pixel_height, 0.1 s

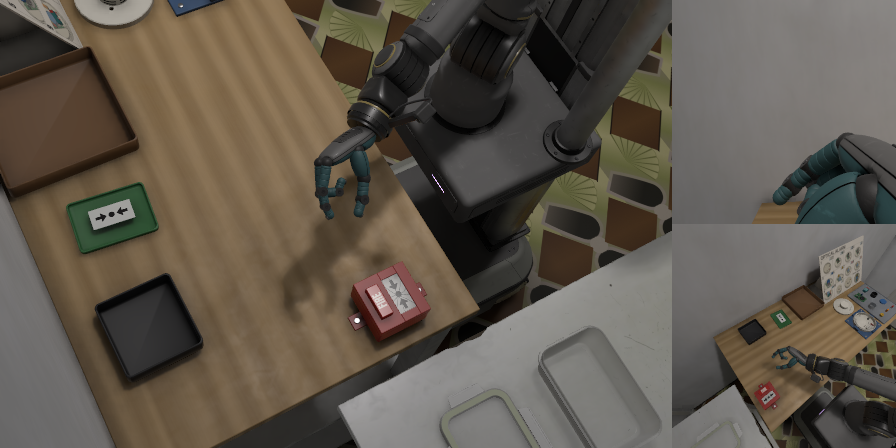R 110 1015 510, 10 48 -87, -93 -26 -25, 18, tips 13 17 105, 13 59 105, 5 36 62. Base. Camera 1232, 9 90 43, 100 -10 0

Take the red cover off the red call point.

R358235168522490494501t500501500i500502500m500500500 B500500500
